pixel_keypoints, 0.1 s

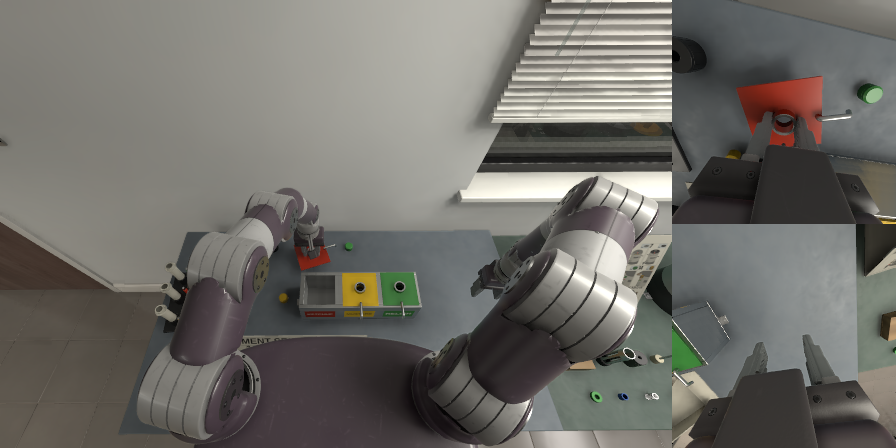R 426 194 829, 0 56 83, 99 9 -6, 52. L -86 96 1020, 0 57 82, 100 -1 0, 33. Base. Head 0 55. Camera 1741, 0 -57 -82

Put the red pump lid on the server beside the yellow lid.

R668574500634598500660602500 L471497450480528455467527455 B500500500 E501500
